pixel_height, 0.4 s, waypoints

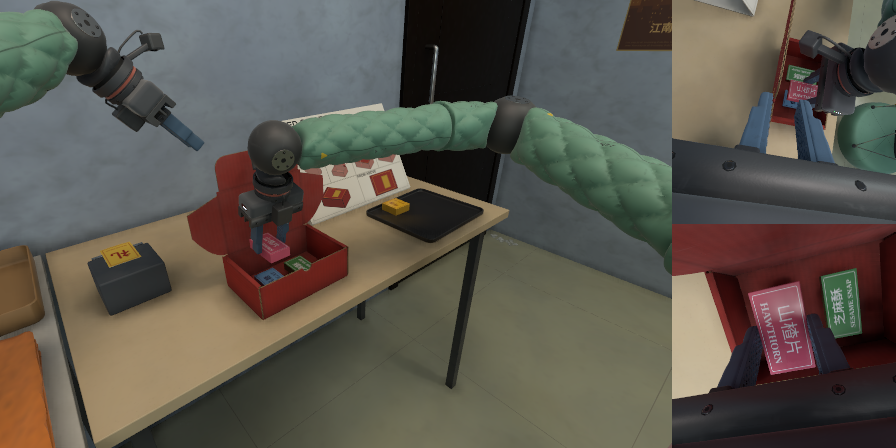R -138 369 640, -17 97 19, 75 0 66, 44. L -252 163 636, 49 76 42, 65 0 -76, 23. Base. Camera 485, -1 46 89, 100 2 0

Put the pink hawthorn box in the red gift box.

R269246102500500500490 L190139322 B500500500
